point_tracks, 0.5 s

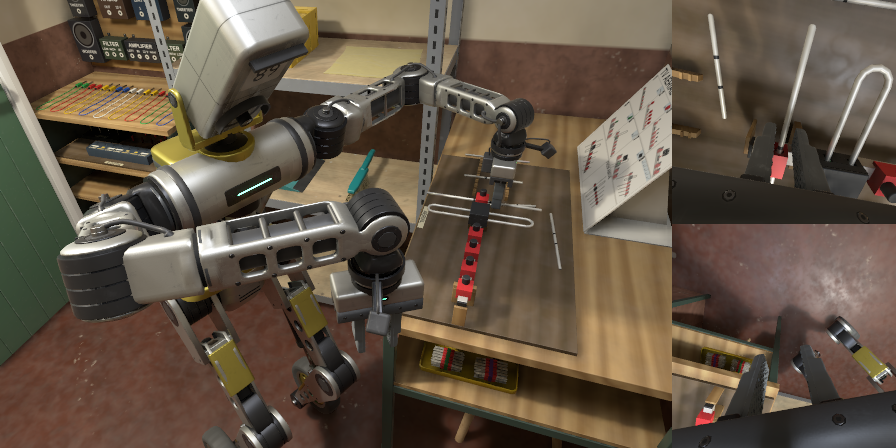R 56 162 660, 5 79 61, -98 15 -11, 35. L 371 -55 1085, 5 79 61, -34 59 -73, 18. Base. Camera 1547, -5 -79 -61
0: (375.3, 276.8, 0.587)
1: (394.1, 334.7, 0.664)
2: (356.2, 341.7, 0.657)
10: (505.1, 153.4, 1.011)
11: (495.1, 203.8, 1.071)
12: (496.7, 194.6, 1.099)
base: (0.000, 0.000, 0.000)

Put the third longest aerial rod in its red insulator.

10: (507.0, 124.0, 1.026)
11: (495.4, 175.2, 1.086)
12: (496.9, 166.9, 1.114)
